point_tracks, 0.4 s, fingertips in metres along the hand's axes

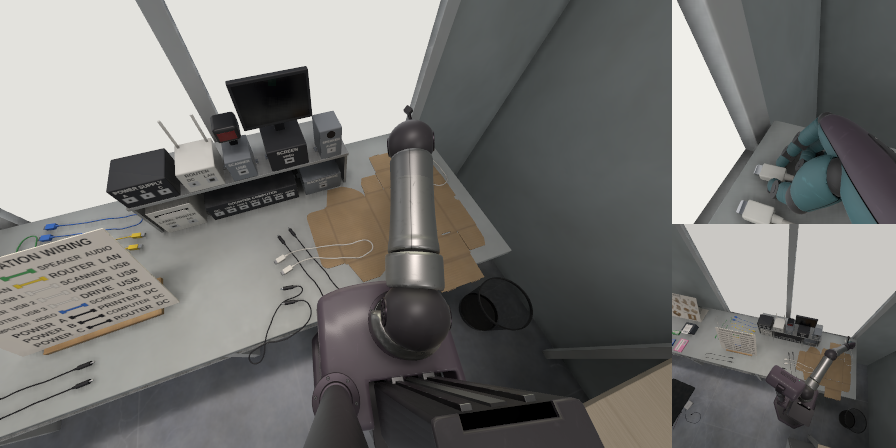R 311 -384 1057, -28 -17 94, 91 -37 21, 5, tips 15 32 125, 16 61 126, 6 44 74, -10 40 66, -22 39 60. Base. Head -6 61. Camera 751, 0 -49 -87
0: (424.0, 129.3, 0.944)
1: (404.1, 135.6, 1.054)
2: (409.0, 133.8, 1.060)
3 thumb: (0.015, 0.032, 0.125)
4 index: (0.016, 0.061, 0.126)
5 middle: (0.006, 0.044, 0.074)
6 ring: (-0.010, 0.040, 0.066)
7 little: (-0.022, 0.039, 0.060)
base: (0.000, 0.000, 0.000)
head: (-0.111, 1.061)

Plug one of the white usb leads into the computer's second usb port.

0: (424.0, 129.4, 0.944)
1: (404.6, 135.4, 1.055)
2: (408.5, 134.1, 1.060)
3 thumb: (0.015, 0.038, 0.123)
4 index: (0.016, 0.055, 0.124)
5 middle: (0.006, 0.044, 0.070)
6 ring: (-0.010, 0.040, 0.062)
7 little: (-0.020, 0.039, 0.056)
